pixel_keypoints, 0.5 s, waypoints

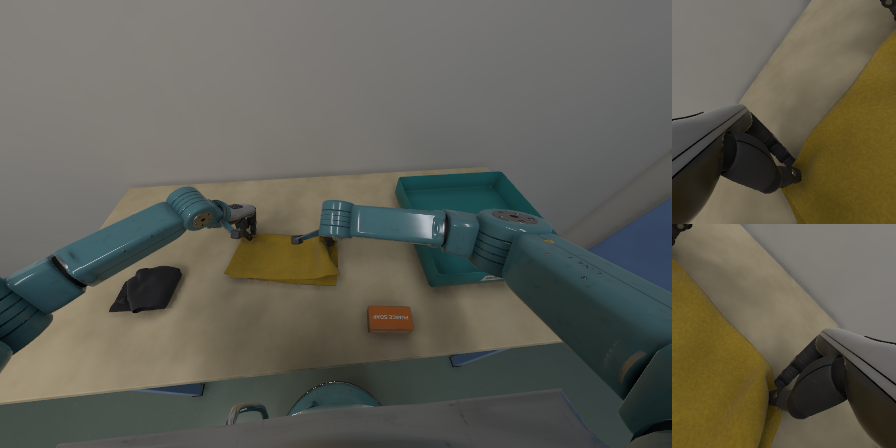R -20 47 644, 0 67 74, -8 -74 67, 0, tips 15 38 124, 17 54 126, 7 44 70. L -249 29 659, -2 67 74, -26 71 -65, 0, tips 15 -36 125, 16 -53 126, 7 -44 72. Base. Head -5 51. Camera 1345, 0 -64 -77

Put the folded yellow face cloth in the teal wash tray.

R491468447492521453492513454t505533483i507463478m500500494 L398458448409511454413502455t505463481i508537478m500500494 B500500500
